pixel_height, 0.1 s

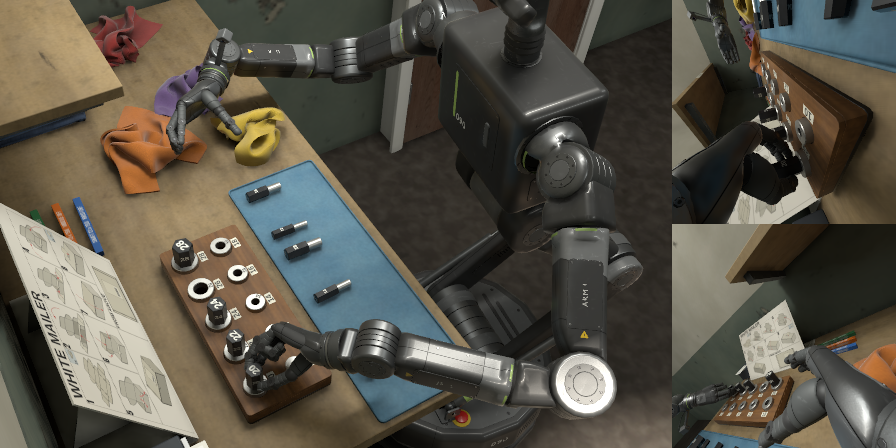R -217 1081 1139, 42 23 -88, -88 -14 -45, 96, tips 15 -12 123, 21 106 124, 4 106 125, -13 107 122, -28 104 102. L -91 1162 660, -75 54 -39, 45 -2 -89, 24, tips 16 -26 124, 24 -64 125, 7 -66 126, -10 -43 56, -22 -41 51. Base. Camera 1227, 2 76 65, 100 -3 0

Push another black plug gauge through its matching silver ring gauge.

R207135147 L259373065500498500503t500502500i499497500m500498500r500501500l501500500 B500500500
